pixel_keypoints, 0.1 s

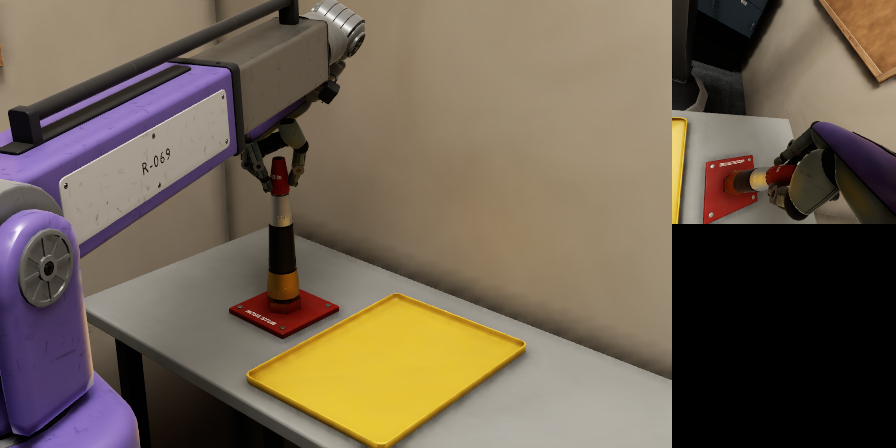R -83 -64 1362, 14 86 48, -99 13 6, 20, tips 15 28 122, 24 63 123, 6 64 123, -8 29 70, -17 30 61. Base. Camera 1483, -1 -92 -39

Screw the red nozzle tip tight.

R422314507448432497434432504t504529487i498484495m499483492r500499496l501500497 B500500500
